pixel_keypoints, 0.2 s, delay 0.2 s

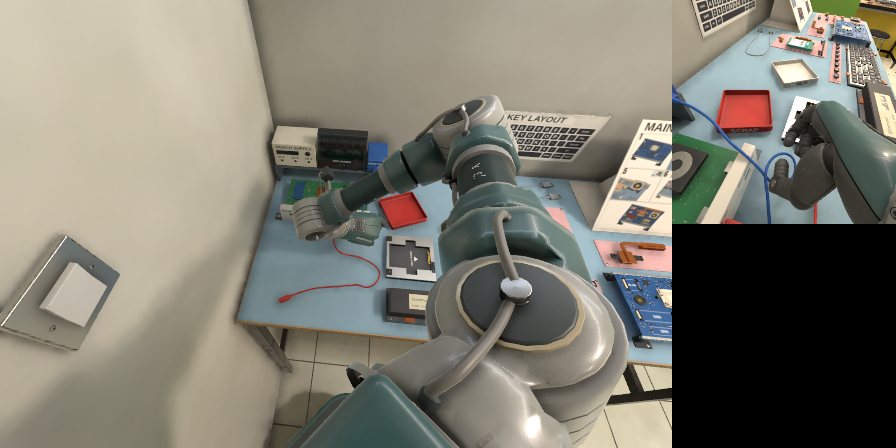R 75 1 785, 10 8 99, 99 8 -11, 8, tips 17 31 106, 18 63 108, 7 44 74, -10 40 66, -22 39 59. Base. Head -42 55. Camera 718, 0 -57 -82

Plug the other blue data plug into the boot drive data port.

R535509540531512534538513535t500501500i500500500m500500500r500500500l500500500 B500500500
